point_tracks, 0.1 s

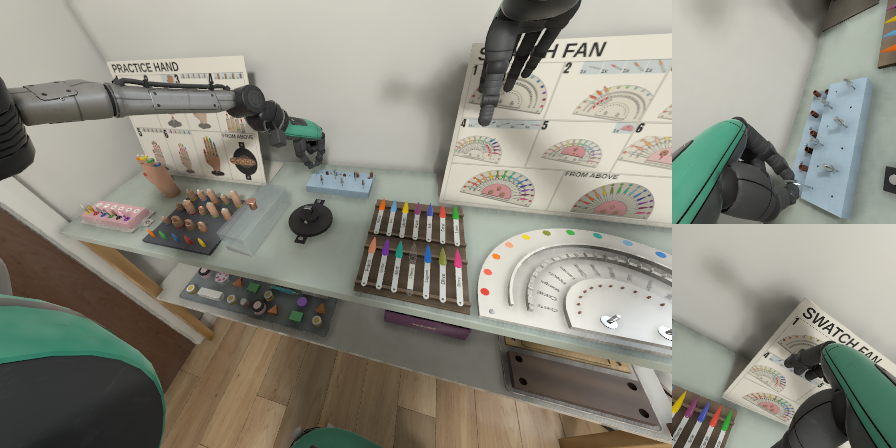R 214 -177 350, 10 70 71, 40 -68 61, 96, tips 15 -12 123, 21 106 124, 4 106 125, -13 107 122, -28 104 102. L -57 -158 638, 8 54 84, -86 46 -21, 0, tips 15 -38 124, 17 -55 125, 6 -44 69, -10 -41 62, -21 -40 56. Camera 404, -10 -69 -71
0: (524.8, -21.0, 0.264)
1: (485.2, 114.7, 0.314)
2: (487.7, 83.8, 0.385)
3: (0.015, -0.012, 0.123)
4: (0.021, 0.106, 0.124)
5: (0.004, 0.106, 0.125)
6: (-0.013, 0.107, 0.122)
7: (-0.028, 0.104, 0.102)
10: (304.1, 120.2, 0.538)
11: (309.2, 163.1, 0.636)
12: (316.1, 160.0, 0.640)
13: (0.015, -0.038, 0.124)
14: (0.017, -0.055, 0.125)
15: (0.006, -0.044, 0.069)
16: (-0.010, -0.041, 0.062)
17: (-0.021, -0.040, 0.056)

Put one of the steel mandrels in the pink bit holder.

0: (525.1, -21.4, 0.264)
1: (485.3, 114.6, 0.314)
2: (487.9, 83.7, 0.385)
10: (298.4, 101.5, 0.504)
11: (304.5, 150.1, 0.602)
12: (311.7, 146.7, 0.607)
13: (0.016, -0.042, 0.123)
14: (0.017, -0.051, 0.124)
